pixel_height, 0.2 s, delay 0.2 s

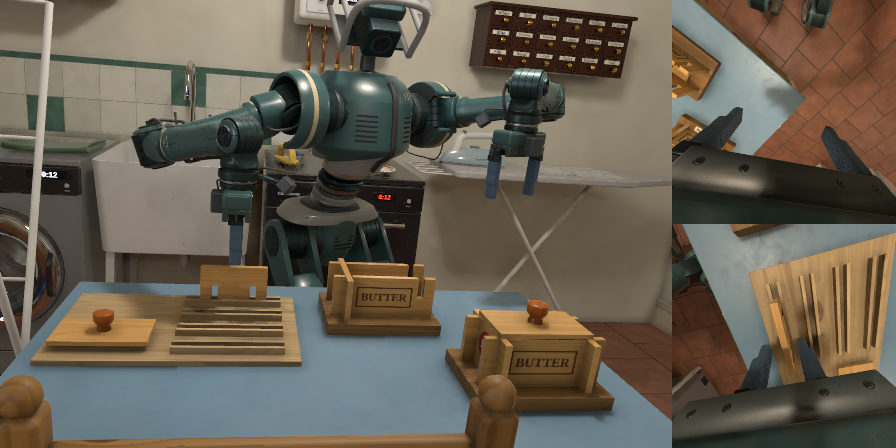R -152 318 914, 0 100 0, 14 0 -99, 36. L 372 195 1082, 0 100 0, 82 0 57, 110. Base. Camera 424, 2 26 96, 100 -8 0

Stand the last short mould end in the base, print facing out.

R233265084500500500485 L509190229 B500500500
